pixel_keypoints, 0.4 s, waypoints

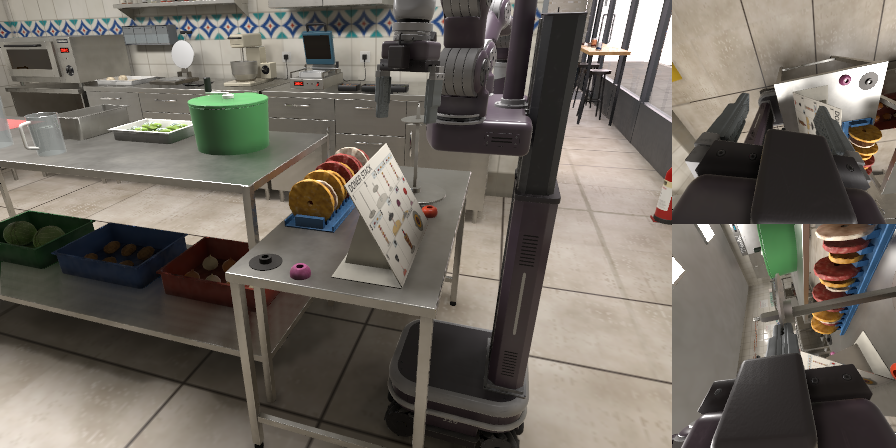R 366 -387 1634, -100 6 1, 6 91 41, 3. L 127 -203 822, -3 94 34, -75 -25 62, 94. Base. Camera 1328, -3 -91 -41

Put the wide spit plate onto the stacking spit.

R627395535596397538595401535 L574230500543330500595339500 B500500500
